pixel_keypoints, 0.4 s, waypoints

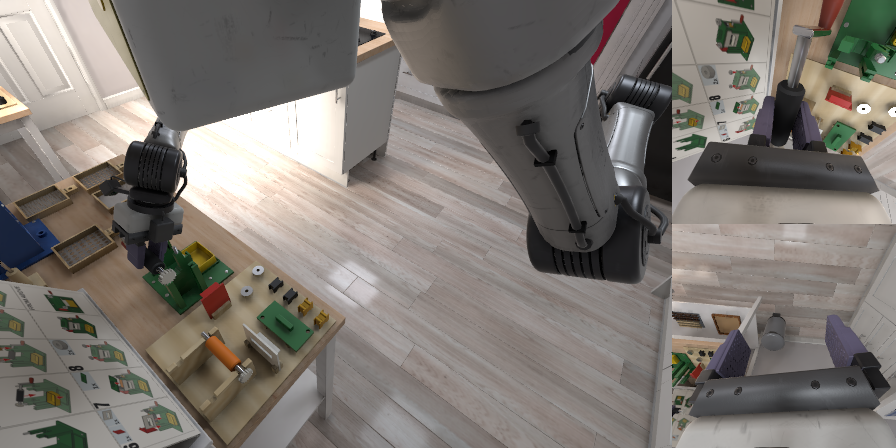R 465 -82 661, -4 64 77, 91 34 -23, 94. L -348 58 605, -31 87 39, 54 -18 82, 25. Base. Camera 721, 3 -69 -72

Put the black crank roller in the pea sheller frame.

R770361500 L310419611311499585301503622 B500500500
